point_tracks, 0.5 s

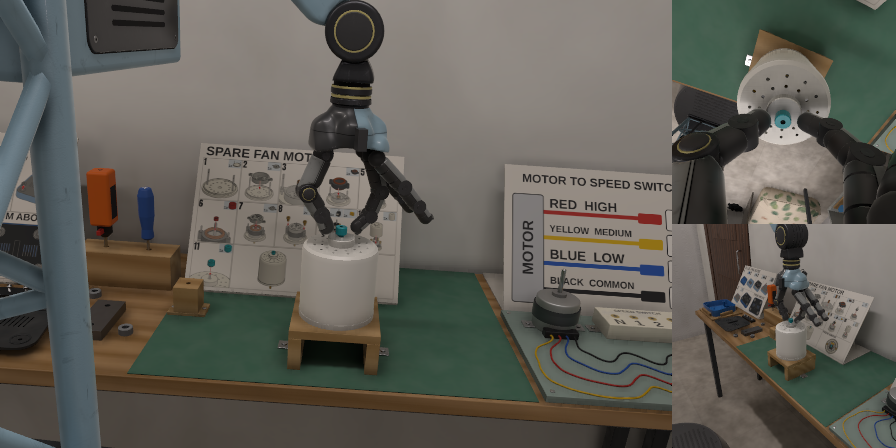R 10 -6 896, -6 95 31, 96 -3 29, 27, tips 0 -26 176, 30 125 157, 0 24 178, -30 125 156. Base. Camera 1285, 6 -95 -32
0: (346.9, 142.3, 0.859)
1: (326.9, 219.8, 0.889)
2: (355.9, 218.9, 0.903)
3: (0.000, -0.026, 0.176)
4: (0.030, 0.125, 0.157)
5: (0.000, 0.024, 0.178)
6: (-0.030, 0.125, 0.156)
base: (0.000, 0.000, 0.000)

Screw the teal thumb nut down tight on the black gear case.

0: (346.9, 142.3, 0.859)
1: (330.0, 219.8, 0.891)
2: (352.8, 219.1, 0.901)
3: (0.000, -0.020, 0.176)
5: (0.000, 0.019, 0.178)
